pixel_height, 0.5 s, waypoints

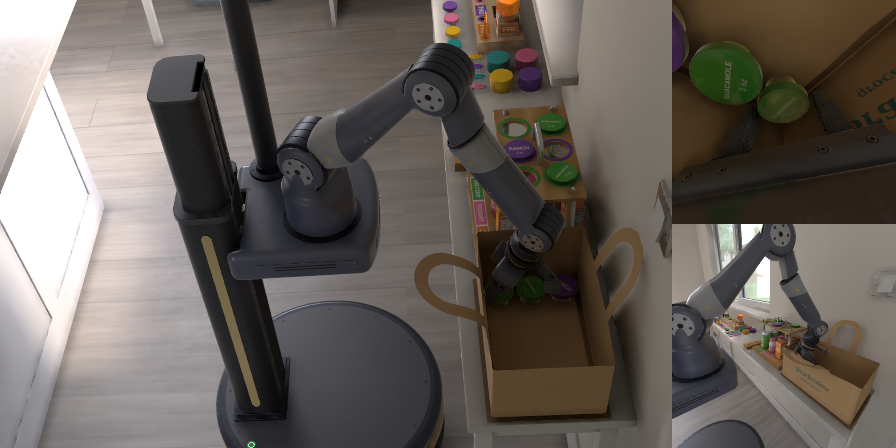R 173 1427 1180, -28 94 20, -59 0 -81, 67. Base. Camera 1468, -8 72 69, 99 11 0

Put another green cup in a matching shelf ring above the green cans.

R498285041500500500488 B500500500
